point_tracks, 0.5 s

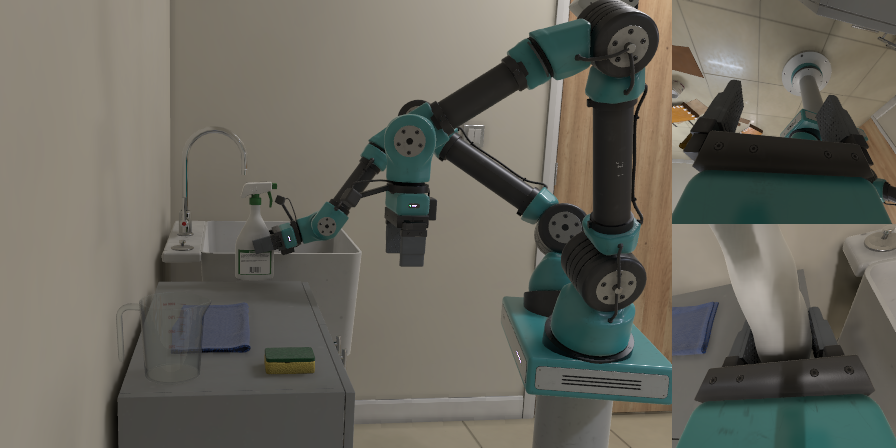R -216 55 2023, -96 27 -11, -16 -17 97, 56. L 114 48 1230, -4 98 17, -15 -18 97, 92. Camera 529, 4 -98 -17
0: (298.3, 231.0, 2.036)
1: (257.3, 245.7, 1.986)
2: (255.9, 240.4, 2.060)
10: (406.9, 180.4, 1.210)
11: (395.4, 244.6, 1.285)
12: (411.4, 258.9, 1.176)

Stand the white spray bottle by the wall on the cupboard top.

0: (265.4, 230.9, 2.013)
1: (223.0, 245.2, 1.966)
2: (222.8, 240.2, 2.035)
10: (407.0, 180.4, 1.210)
11: (395.5, 244.7, 1.285)
12: (411.5, 258.9, 1.176)
